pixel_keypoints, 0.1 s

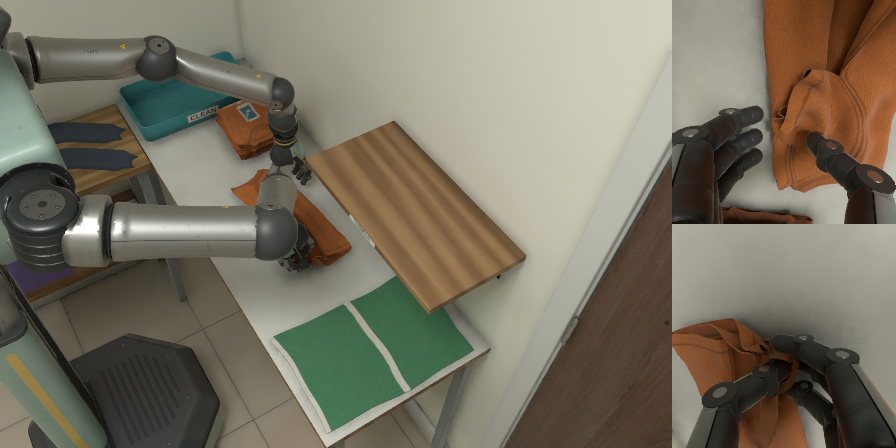R -89 88 1651, 20 51 84, -83 54 -13, 0, tips 0 -2 140, 23 -2 142, 0 15 148, -23 -2 141. L -125 -120 1785, 2 62 79, -84 44 -32, 40, tips 0 30 145, 23 -28 146, 0 -28 146, -23 -27 146. Base. Camera 2130, 1 -62 -78

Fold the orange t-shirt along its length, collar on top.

R451516500t500514491i500498499m500481492r500499499 L451392505446444506463433504t500500500i500500500m500499500r500500500 B500500500
